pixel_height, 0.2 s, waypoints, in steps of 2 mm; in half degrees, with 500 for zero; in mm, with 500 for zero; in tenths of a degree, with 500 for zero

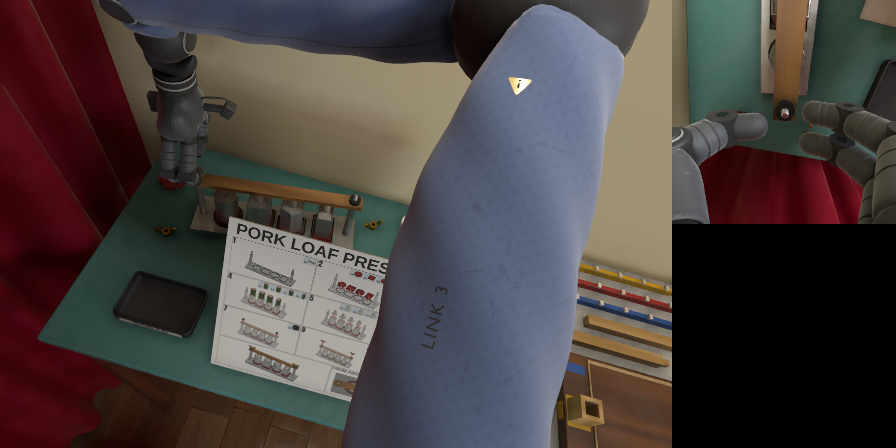R -184 613 514, 0 100 0, -9 0 -100, 28, tips 0 -26 159, 15 24 160, -15 25 160. Base. Camera 1608, 11 83 55, 99 -13 0

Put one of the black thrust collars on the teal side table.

R196173482500500500501t500500500i500501500m500500500 B500500500
